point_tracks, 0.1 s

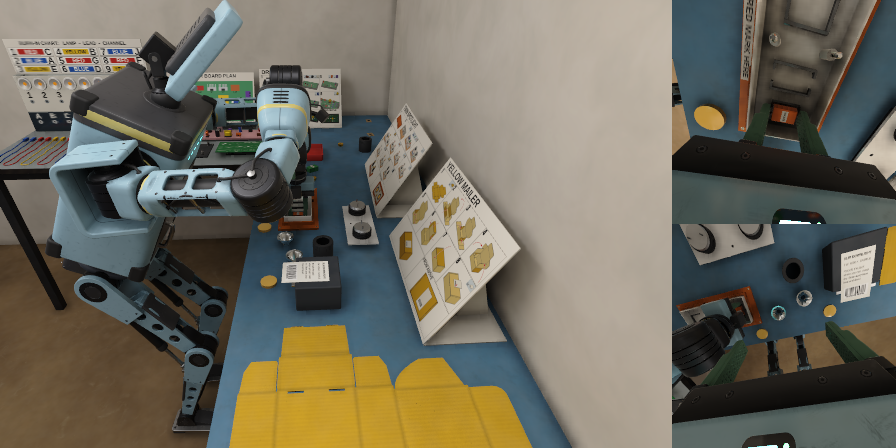R -115 -155 1010, -1 83 55, 7 55 -83, 110. L -124 -36 1270, 0 84 55, 100 -3 5, 38. Base. Camera 700, 1 -84 -55
0: (287.8, 117.8, 0.943)
1: (291.3, 153.2, 1.064)
2: (289.9, 174.4, 0.956)
10: (295.0, 178.8, 1.204)
11: (305.9, 211.6, 1.271)
12: (288.1, 212.1, 1.268)
base: (0.000, 0.000, 0.000)

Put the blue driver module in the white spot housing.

0: (287.6, 118.9, 0.939)
1: (291.8, 154.4, 1.060)
2: (289.0, 175.8, 0.951)
10: (294.9, 177.1, 1.201)
11: (305.8, 210.0, 1.268)
12: (288.0, 210.5, 1.265)
